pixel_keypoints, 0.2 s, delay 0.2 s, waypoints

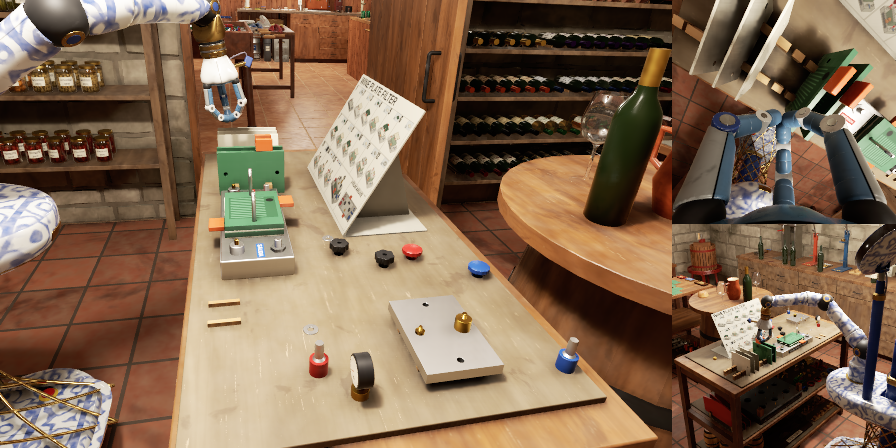R -264 -261 1152, 11 85 51, 29 46 -84, 1, tips 0 -12 142, 6 3 140, -6 3 140. Base. Camera 479, 4 -89 -45

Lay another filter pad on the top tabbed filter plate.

R377262554391328560392335542t500490504i512508506m489508506 B499500500
